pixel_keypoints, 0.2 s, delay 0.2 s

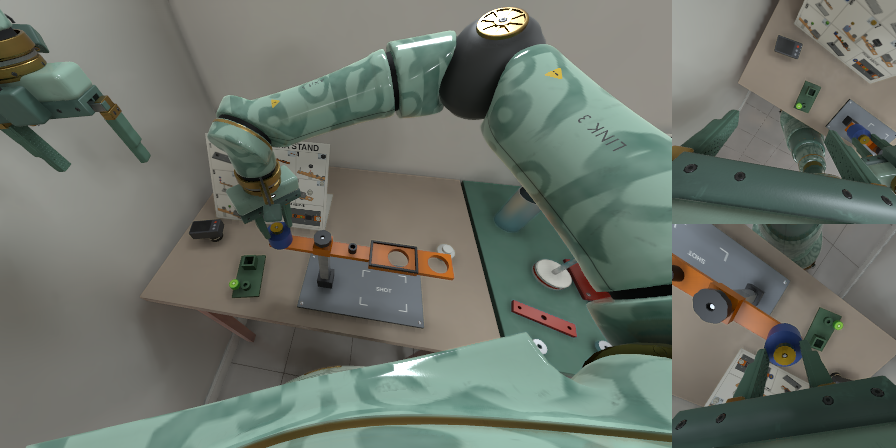R -123 5 467, -1 61 79, -80 47 -37, 40. L -375 -106 357, 0 60 80, 98 -15 11, 110. Base. Camera 621, 0 -61 -79

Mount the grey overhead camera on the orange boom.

R426439500445499484436506516 L180271500 B500500500
